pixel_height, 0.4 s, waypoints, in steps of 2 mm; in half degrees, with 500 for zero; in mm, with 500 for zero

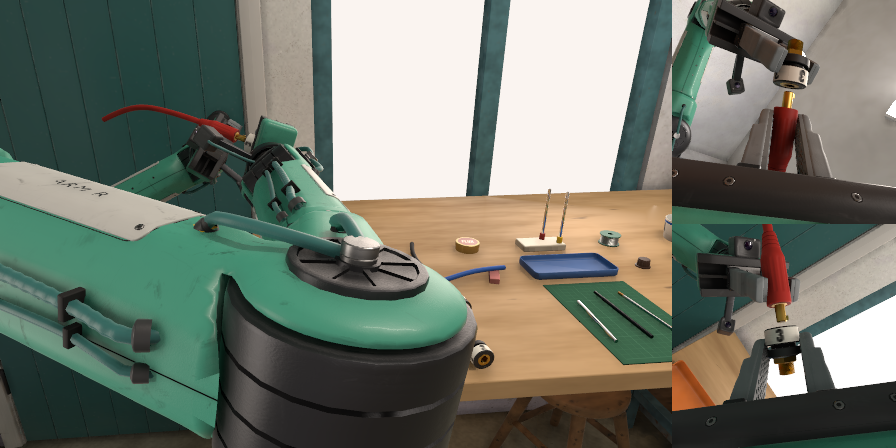R -122 153 730, -27 -1 96, 33 -94 9, 28. L -175 137 751, 46 -40 -79, 40 -71 58, 21. Camera 1208, 0 36 93, 100 1 0

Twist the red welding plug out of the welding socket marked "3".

R258145528500500500472 L220128540500500500479
